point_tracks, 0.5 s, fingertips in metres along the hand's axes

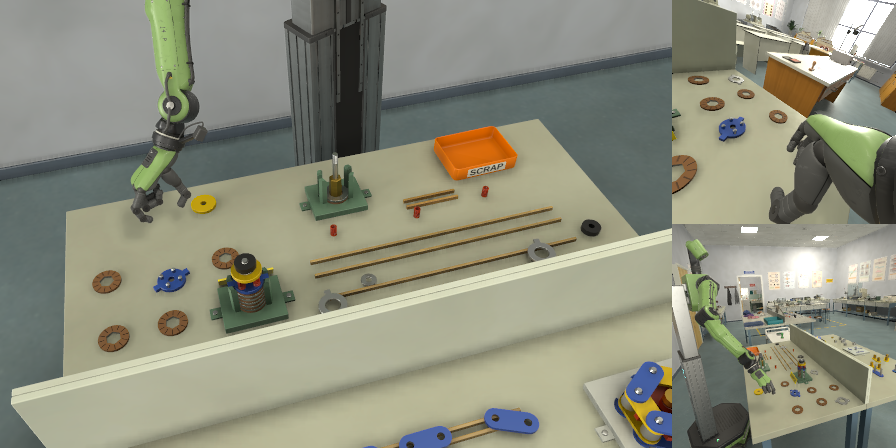R -350 -22 1274, 18 82 55, -79 45 -41, 37, tips 15 11 113, 15 83 114, 6 43 74, -10 40 66. Base. Camera 1749, -1 -69 -72
0: (145.1, 161.7, 1.209)
1: (177.7, 206.4, 1.286)
2: (152.8, 218.6, 1.263)
3 thumb: (0.015, 0.011, 0.113)
4 index: (0.015, 0.083, 0.114)
5 middle: (0.006, 0.043, 0.074)
6 ring: (-0.010, 0.040, 0.066)
base: (0.000, 0.000, 0.000)

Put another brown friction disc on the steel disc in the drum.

0: (145.6, 161.7, 1.208)
1: (178.1, 206.5, 1.285)
2: (153.1, 218.6, 1.261)
3 thumb: (0.014, 0.011, 0.113)
6 ring: (-0.010, 0.041, 0.066)
base: (0.000, 0.000, 0.089)
